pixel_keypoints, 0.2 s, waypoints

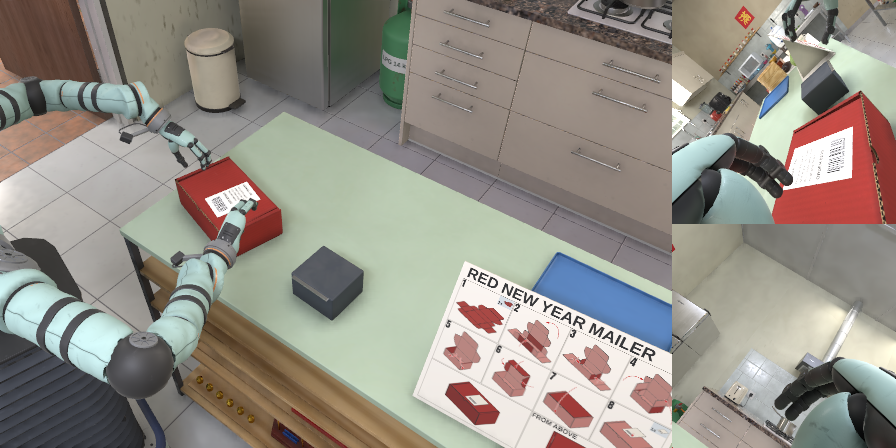R -192 -11 1288, 20 -15 97, 38 -90 -22, 44, tips 13 11 105, 18 67 105, 4 68 105. L -345 -144 1483, 22 73 64, -92 -6 38, 45, tips 9 -10 104, 18 -67 105, 3 -68 106. Base. Camera 1102, 1 -70 -71

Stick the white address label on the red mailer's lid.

R387504500404511500414470500t500500500i500500500 L327326511335388510358387512t501500500i500500500m500499500 B500500500
